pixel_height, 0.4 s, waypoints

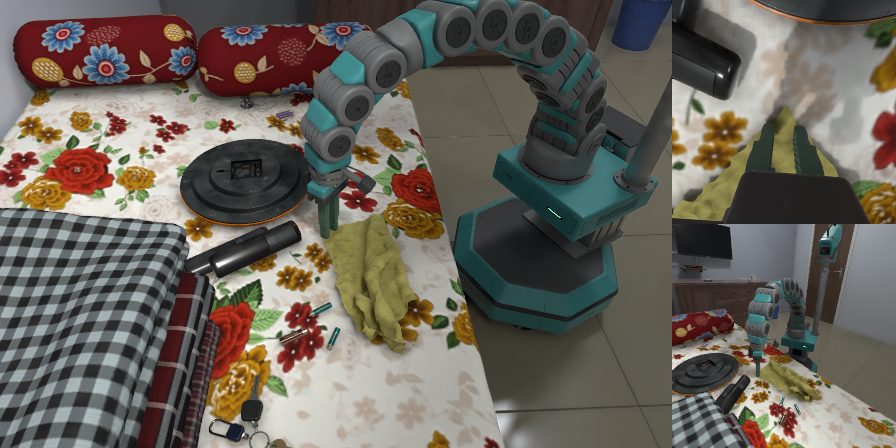R -20 755 753, 0 100 0, 59 0 81, 17. Camera 771, -1 70 71, 100 1 0

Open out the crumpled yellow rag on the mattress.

R328228014500500500492
